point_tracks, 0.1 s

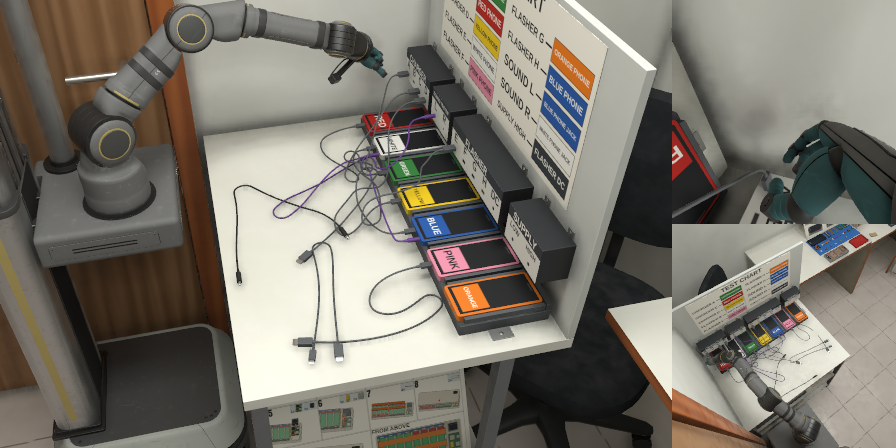R 114 -362 1663, 69 46 56, -13 -68 72, 13, tips 14 22 90, 14 57 91, 6 37 62. Base. Camera 1760, -1 -76 -65
0: (348.8, 37.6, 1.596)
1: (384.8, 72.2, 1.652)
2: (382.3, 65.0, 1.675)
3: (0.014, 0.022, 0.090)
4: (0.014, 0.057, 0.091)
5: (0.006, 0.037, 0.062)
base: (0.000, 0.000, 0.000)

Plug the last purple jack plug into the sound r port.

0: (338.1, 41.4, 1.551)
1: (366.3, 85.3, 1.609)
2: (365.5, 77.9, 1.632)
3: (0.015, 0.022, 0.090)
5: (0.006, 0.036, 0.062)
